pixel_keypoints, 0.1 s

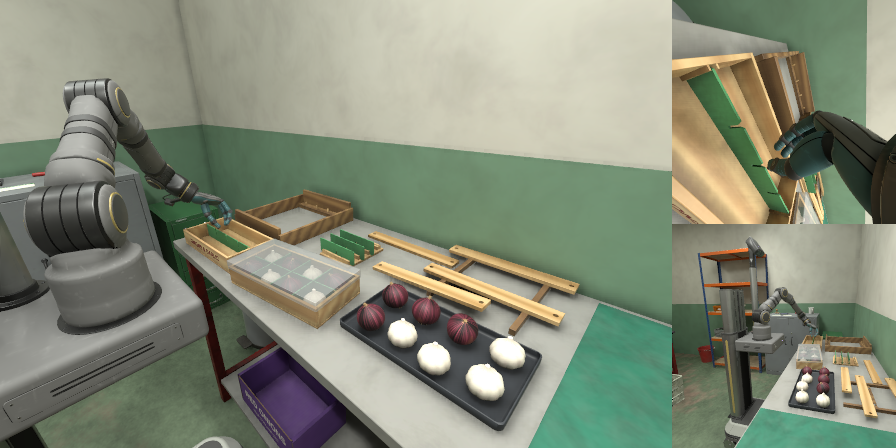R -358 -2 992, 41 91 6, 70 -36 62, 13, tips 12 27 105, 17 52 105, 3 52 105. Base. Camera 1204, -4 -92 -38

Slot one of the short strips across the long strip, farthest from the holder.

R382430477391489478403483485t500500500i500501500m500500500
